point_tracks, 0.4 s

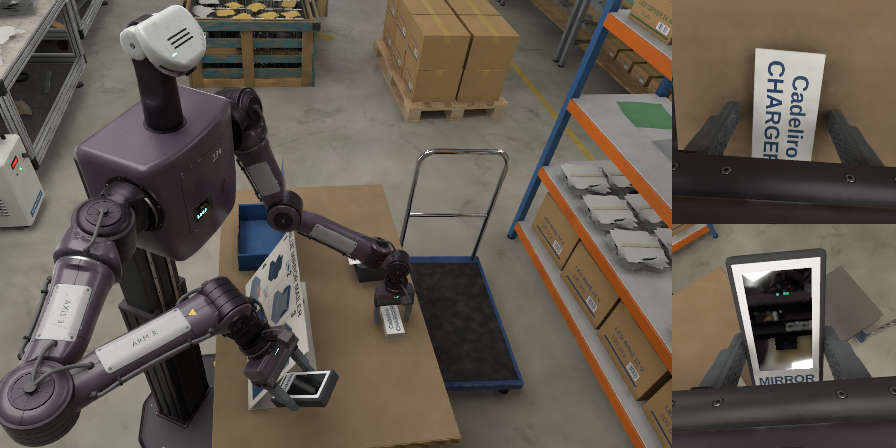R -70 320 984, 54 75 39, -38 63 -68, 69. L 171 291 1547, -3 84 54, -99 6 -15, 85. Base. Camera 1288, 6 -72 -69
0: (263.0, 346.5, 0.938)
1: (308.9, 367.6, 1.015)
2: (289.6, 406.2, 0.954)
10: (394.3, 287.1, 1.483)
11: (374.0, 318.7, 1.539)
12: (407.1, 315.8, 1.555)
base: (0.000, 0.000, 0.000)

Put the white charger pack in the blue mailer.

0: (262.9, 346.3, 0.938)
1: (308.0, 369.2, 1.012)
2: (290.5, 404.1, 0.956)
10: (394.1, 287.2, 1.483)
11: (380.1, 318.3, 1.542)
12: (400.9, 316.5, 1.552)
